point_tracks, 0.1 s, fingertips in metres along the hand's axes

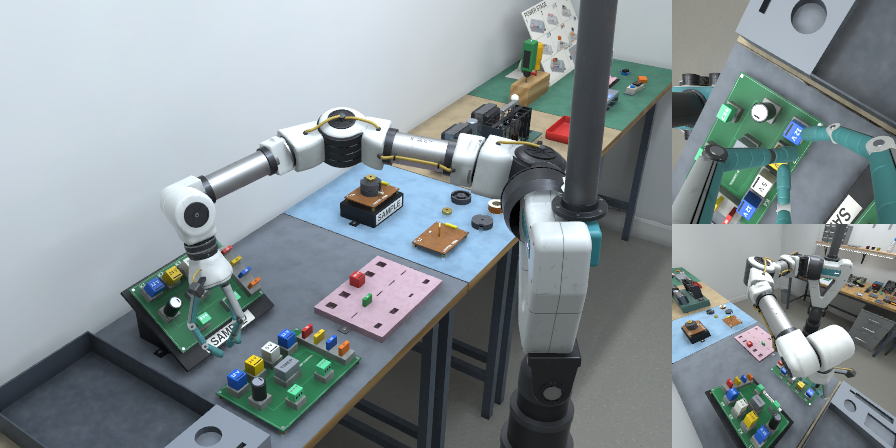R -200 238 1525, 22 90 37, -78 -6 63, 31, tips 0 11 192, 24 14 200, -24 14 200. Base. Camera 1118, -2 -86 -52
0: (215.2, 291.5, 1.481)
1: (241.6, 347.1, 1.509)
2: (223.4, 343.0, 1.541)
3 thumb: (0.000, 0.011, 0.192)
4 index: (0.024, 0.014, 0.200)
5 middle: (-0.024, 0.014, 0.200)
base: (0.000, 0.000, 0.000)

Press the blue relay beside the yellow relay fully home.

0: (224.3, 296.2, 1.470)
1: (245.3, 352.4, 1.509)
2: (222.4, 342.9, 1.543)
3 thumb: (0.000, 0.029, 0.181)
